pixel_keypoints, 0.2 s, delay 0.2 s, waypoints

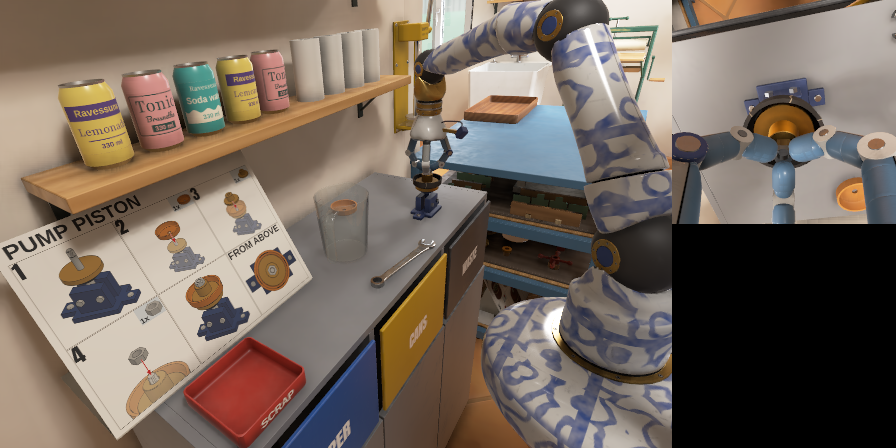R 233 -135 988, 8 87 49, -97 19 -17, 12, tips 0 -15 131, 12 6 132, -12 6 131. Base. Camera 485, -8 -88 -48

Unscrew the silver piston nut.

R592352500591419505589423495t500511493i483492486m515491487 B500500500
